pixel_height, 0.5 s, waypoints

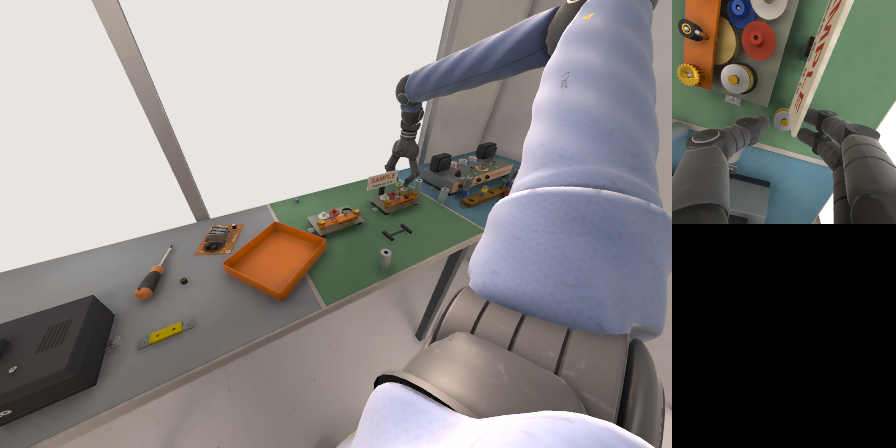R 278 439 890, 0 100 0, -68 0 73, 38, tips 0 -31 177, 15 30 178, -15 29 178. Base. Head -40 37. Camera 487, 0 61 80, 100 0 0

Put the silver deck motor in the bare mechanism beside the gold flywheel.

R399182035500500500498t500502500i500498500m500498500 B500500500 E500500
